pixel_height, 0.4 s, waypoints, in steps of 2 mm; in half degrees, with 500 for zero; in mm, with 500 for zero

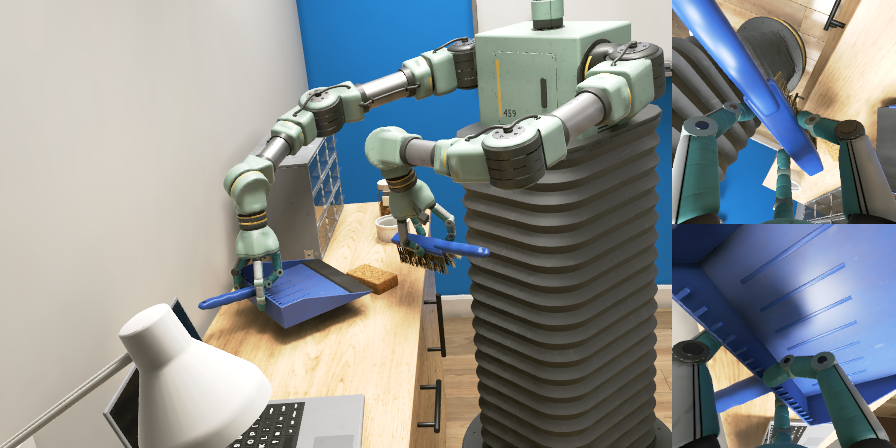R -239 677 1453, 1 100 -10, 89 -5 -46, 71, tips 0 -58 147, -12 -7 115, -52 25 146. L 112 604 1457, 25 94 21, -72 33 -61, 59, tips 0 25 148, 38 -21 146, -37 -22 147. Camera 1542, -5 35 94, 99 13 0

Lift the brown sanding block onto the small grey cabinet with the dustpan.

R265292433500500500502t500503500i494497491m504503500 L394243458512499488485t500483493i498512498m503513498
